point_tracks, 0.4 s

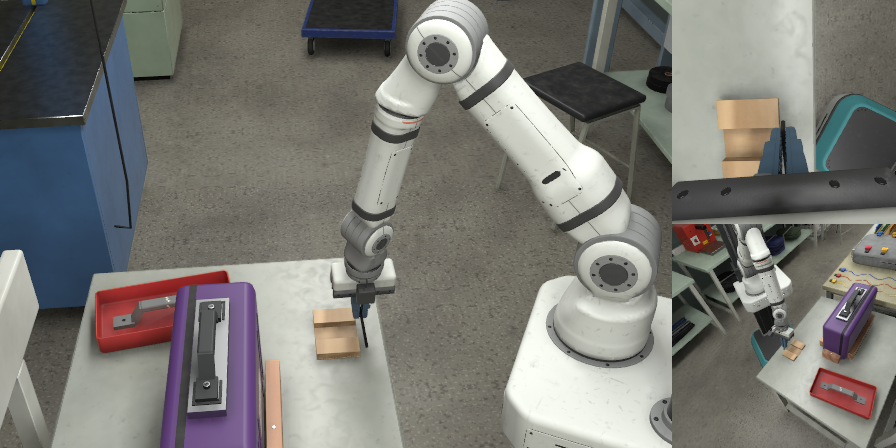R 45 162 1528, -3 68 74, 99 -7 11, 4. Base. Camera 1793, -2 -81 -59
0: (362.6, 268.8, 1.440)
1: (352.5, 310.1, 1.527)
2: (365.3, 309.0, 1.529)
base: (0.000, 0.000, 0.000)

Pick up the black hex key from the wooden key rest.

0: (351.2, 259.2, 1.400)
1: (345.0, 306.0, 1.482)
2: (355.7, 303.8, 1.485)
